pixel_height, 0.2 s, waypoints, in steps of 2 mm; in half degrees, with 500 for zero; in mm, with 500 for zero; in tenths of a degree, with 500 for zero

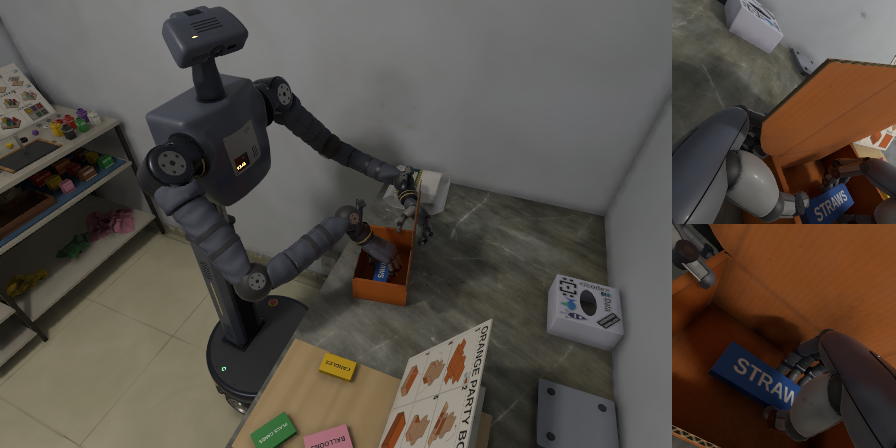R 113 928 832, 0 100 0, 97 0 -23, 35, tips 15 20 124, 21 70 126, 4 71 125, -13 71 122, -27 68 110. L 207 890 936, -48 25 -84, -88 -14 45, 59, tips 16 -10 124, 21 -83 125, 4 -84 126, -13 -84 121, -28 -86 109. Base. Camera 1875, -2 67 74, 100 3 0

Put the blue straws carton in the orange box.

R382272460500500500485t500511498i500494499m500497499r500498500l500500500 L410234490500500499485t491495499i500499501m500500500r500500500l500500500 B500500500
